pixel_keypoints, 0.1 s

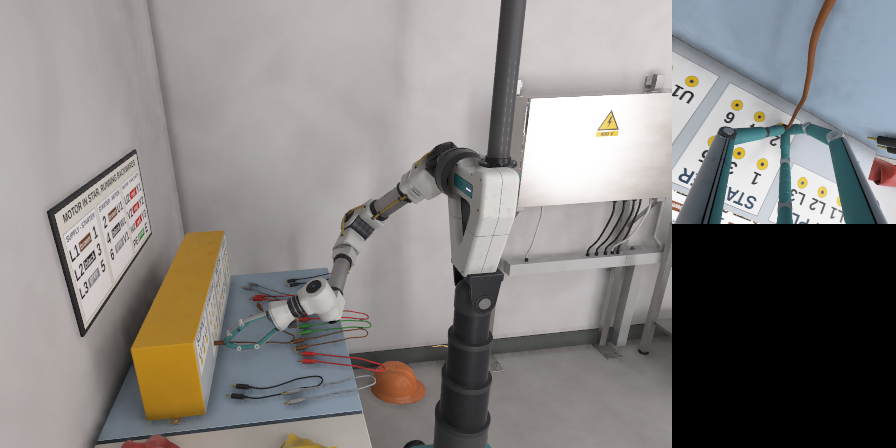R -306 330 1289, -89 45 5, 13 35 -93, 0, tips 0 -5 197, 5 6 200, -3 4 197. Base. Camera 1675, -3 -93 -36

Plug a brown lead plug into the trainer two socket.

R425644501388666505387676498t500509498i482487492m512491495 B500500500
